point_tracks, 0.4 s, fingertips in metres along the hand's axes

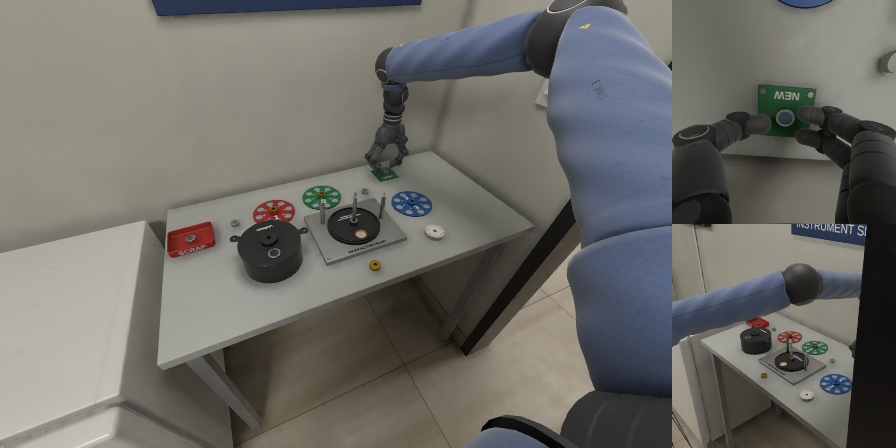R 188 -212 1019, 1 73 68, -92 28 -28, 29, tips 0 -27 159, 15 25 161, -15 25 160. Base. Head -13 43. Camera 569, 0 -73 -68
0: (388.8, 136.7, 0.937)
1: (390.5, 165.5, 1.026)
2: (379.1, 168.3, 1.012)
3 thumb: (0.000, -0.027, 0.159)
4 index: (0.015, 0.025, 0.161)
5 middle: (-0.015, 0.025, 0.160)
base: (0.000, 0.000, 0.000)
head: (-0.235, 0.742)

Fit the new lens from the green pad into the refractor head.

0: (388.8, 137.4, 0.939)
1: (390.5, 166.0, 1.028)
2: (379.1, 168.9, 1.014)
5 middle: (-0.015, 0.026, 0.161)
